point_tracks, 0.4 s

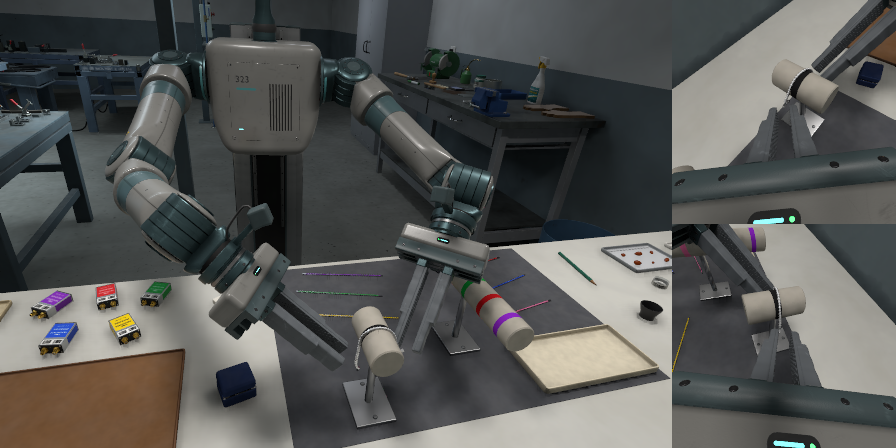R -2 173 543, 74 65 16, -19 44 -88, 18. L 103 165 572, -41 86 -30, -87 -27 42, 18. Camera 1314, 5 -89 -46
0: (264.8, 295.8, 0.524)
1: (336.0, 341.2, 0.560)
2: (330.5, 361.5, 0.526)
10: (436.1, 264.0, 0.607)
11: (395.4, 334.3, 0.579)
12: (420.7, 344.7, 0.564)

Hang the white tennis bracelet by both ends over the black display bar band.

0: (248.8, 286.7, 0.518)
1: (321.8, 333.1, 0.554)
2: (315.3, 353.1, 0.521)
10: (444.7, 252.6, 0.613)
11: (404.9, 321.7, 0.585)
12: (430.1, 331.6, 0.569)
